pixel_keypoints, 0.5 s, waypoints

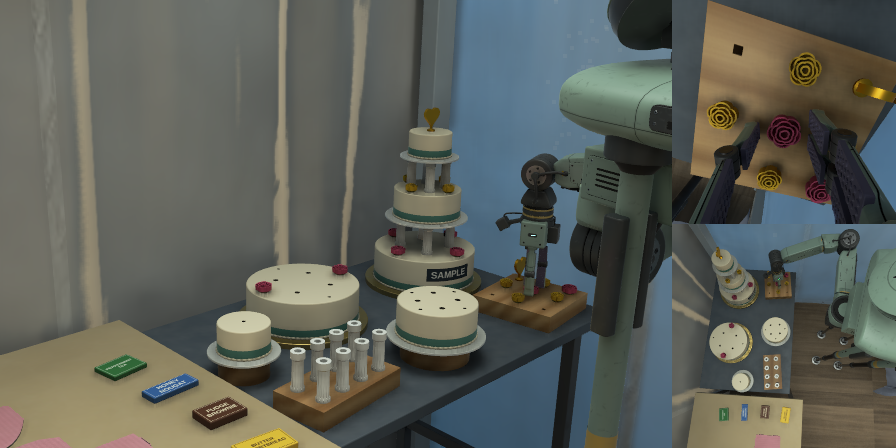R 420 127 1875, -1 95 30, 40 -27 88, 48. Base. Camera 727, 2 -96 -30

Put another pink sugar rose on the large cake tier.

R699509501691595505695583496 B500500500
